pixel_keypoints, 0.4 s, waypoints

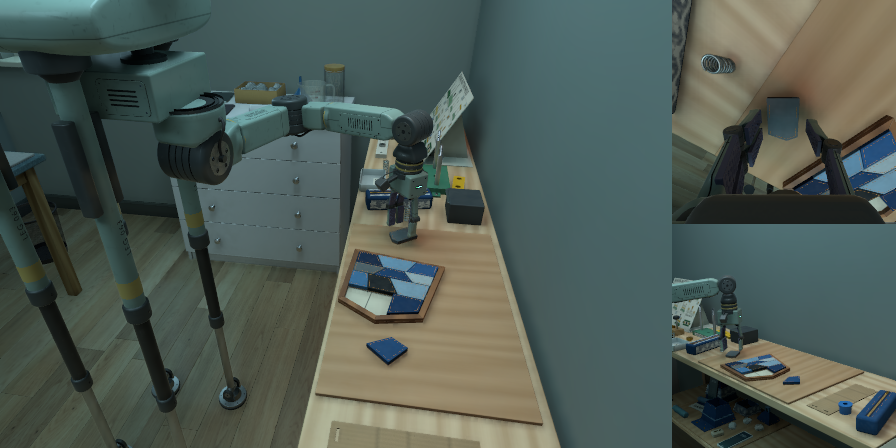R 167 0 1065, 0 85 52, 48 46 -75, 56. Base. Camera 608, 0 -85 -53

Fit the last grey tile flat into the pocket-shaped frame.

R569442510557496509574517510 B500500500
